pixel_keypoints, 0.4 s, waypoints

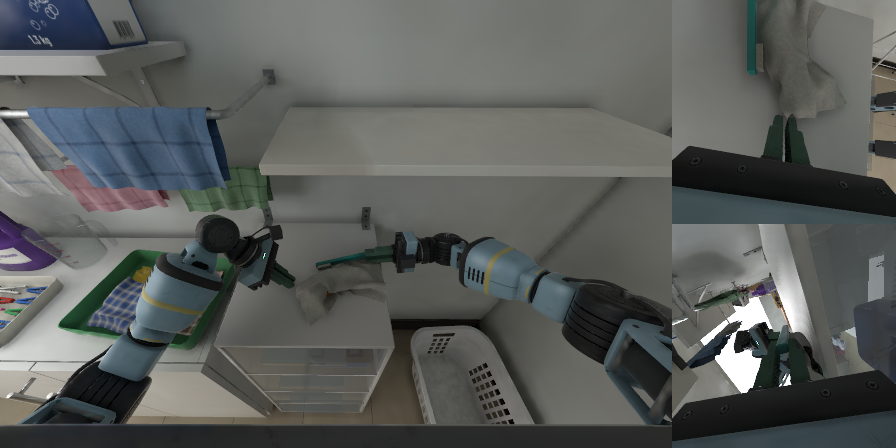R 92 87 617, -99 10 6, 11 81 57, 13. L -118 144 561, 57 60 56, -1 68 -73, 5. Base. Head 0 43. Camera 1397, 0 -73 -68

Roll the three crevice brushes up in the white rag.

R576539497532540511532549493 L416546501452592496453575506 B500500500 E499500
